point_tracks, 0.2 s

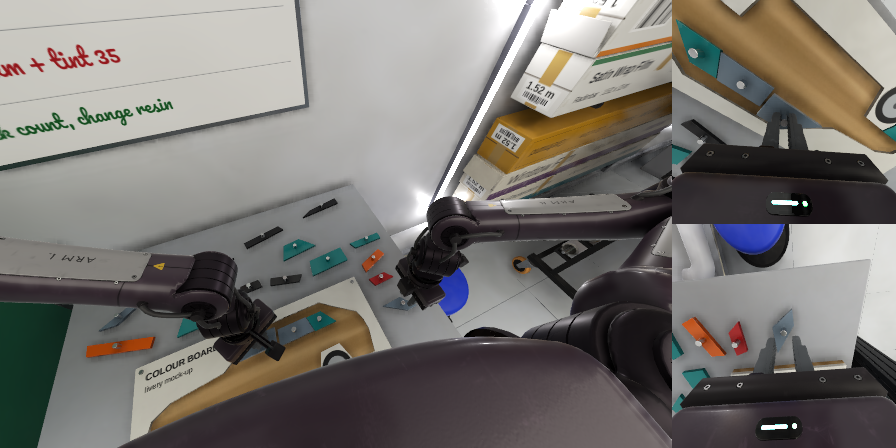R 188 187 591, 0 61 79, 39 73 -56, 24. L -178 272 533, 0 61 79, -58 64 -50, 11. Base. Camera 645, 0 -61 -79
0: (421.0, 275.1, 0.496)
1: (402.6, 287.6, 0.604)
2: (412.2, 302.7, 0.579)
10: (242.5, 326.0, 0.438)
11: (254.0, 345.1, 0.525)
12: (263.8, 333.4, 0.541)
base: (0.000, 0.000, 0.000)

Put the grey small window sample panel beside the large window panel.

0: (420.8, 275.0, 0.497)
1: (405.9, 286.9, 0.605)
2: (408.3, 303.3, 0.578)
10: (242.4, 325.9, 0.438)
11: (255.6, 342.9, 0.528)
12: (262.0, 335.3, 0.538)
